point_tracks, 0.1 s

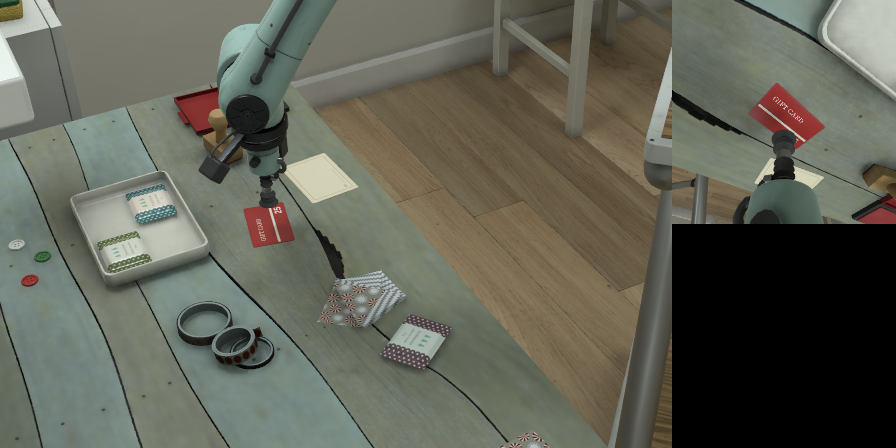R -86 -27 1428, 6 79 60, -93 -17 31, 40. Camera 872, -6 -80 -60
0: (258.3, 121.6, 1.356)
1: (289.5, 205.4, 1.419)
2: (246.4, 197.7, 1.438)

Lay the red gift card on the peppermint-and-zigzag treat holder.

0: (256.9, 135.6, 1.369)
1: (287.7, 218.0, 1.432)
2: (245.0, 210.2, 1.451)
